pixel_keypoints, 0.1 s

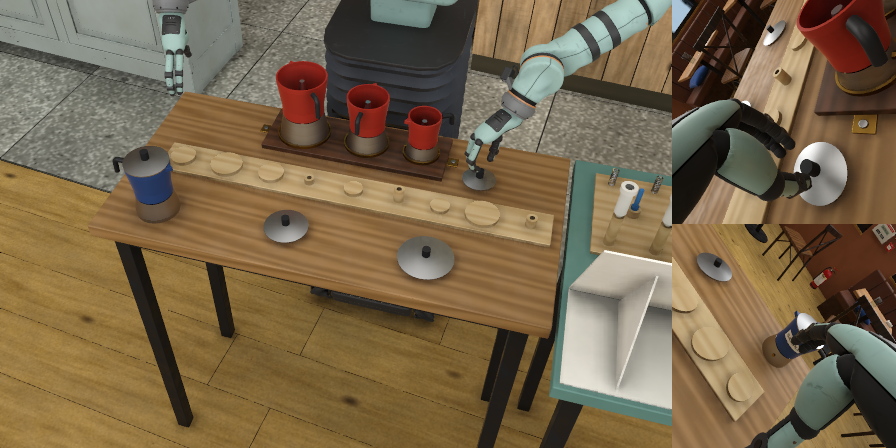R -296 -291 1407, 2 69 73, -3 73 -69, 81, tips 13 -22 96, 18 101 97, 3 102 98. L 282 -122 1397, 1 69 73, 84 -41 37, 27, tips 13 -19 105, 17 -59 106, 3 -59 105. Base. Camera 1788, -1 -69 -73

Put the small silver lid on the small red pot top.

R336193499t500500499i500500500m500500500 L651343511654407511633423509t500500500i500500500m500500500 B500500500
